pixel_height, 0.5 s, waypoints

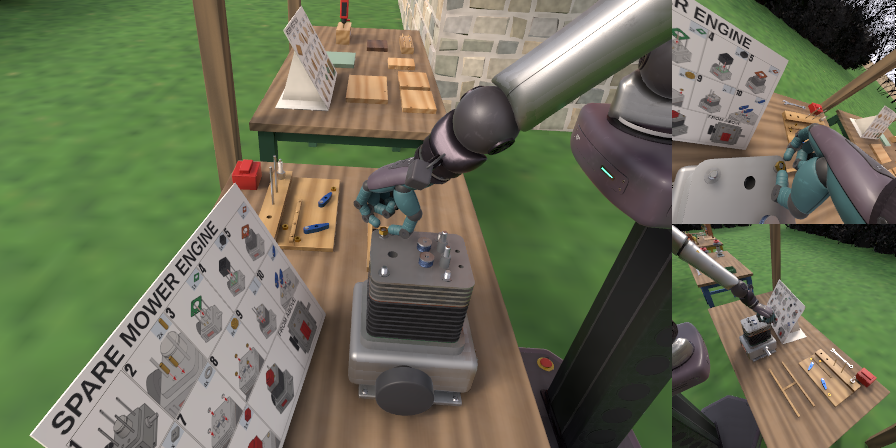R 86 411 547, 2 100 0, -78 1 62, 6, tips 18 32 106, 18 62 108, 6 43 73, -10 41 64, -22 40 57. Base. Camera 628, 1 59 81, 100 -3 0

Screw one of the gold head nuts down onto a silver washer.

R382231219498372502500t500500500i500500500m500500501r500500502l500500501 B500500500
